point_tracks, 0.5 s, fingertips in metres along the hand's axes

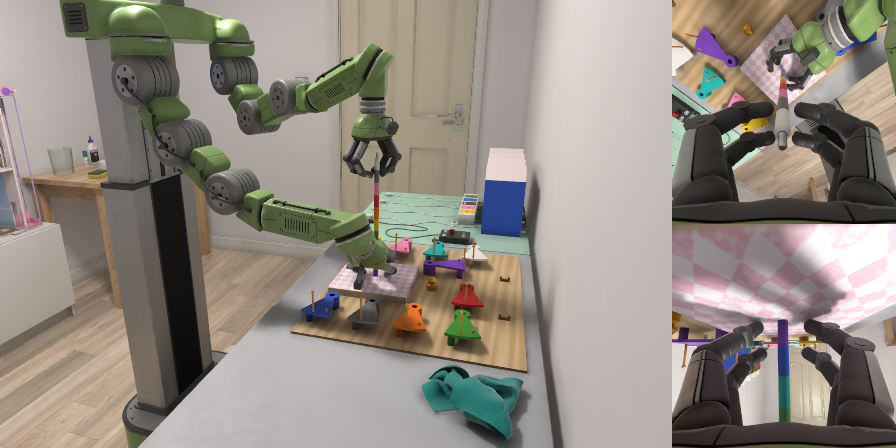R 100 104 1206, 27 34 90, -94 -9 31, 44, tips 18 -30 146, 18 30 146, -18 29 147, -18 -29 147. L 86 -112 1146, 1 95 31, -88 16 -45, 19, tips 18 17 130, 18 -18 130, -18 -17 130, -18 17 130. Base. Camera 1310, -1 -95 -31
0: (364.7, 250.5, 1.098)
1: (387.4, 266.0, 1.196)
2: (362.5, 262.9, 1.216)
3 thumb: (0.018, -0.030, 0.146)
4 index: (0.018, 0.030, 0.146)
5 middle: (-0.018, 0.029, 0.147)
6 ring: (-0.018, -0.029, 0.147)
10: (371.7, 124.7, 1.109)
11: (364.0, 176.8, 1.138)
12: (378.0, 174.9, 1.155)
13 thumb: (0.018, 0.017, 0.130)
14 index: (0.018, -0.018, 0.130)
15 middle: (-0.018, -0.017, 0.130)
16 ring: (-0.018, 0.017, 0.130)
base: (0.000, 0.000, 0.000)

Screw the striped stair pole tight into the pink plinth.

0: (363.7, 254.0, 1.103)
1: (386.7, 269.4, 1.200)
2: (360.9, 266.1, 1.221)
3 thumb: (0.018, -0.031, 0.147)
4 index: (0.018, 0.031, 0.148)
5 middle: (-0.018, 0.030, 0.147)
6 ring: (-0.018, -0.030, 0.147)
10: (372.8, 125.0, 1.108)
11: (367.0, 176.9, 1.140)
12: (377.4, 175.4, 1.153)
13 thumb: (0.018, 0.012, 0.130)
14 index: (0.018, -0.013, 0.130)
15 middle: (-0.018, -0.012, 0.130)
16 ring: (-0.018, 0.012, 0.130)
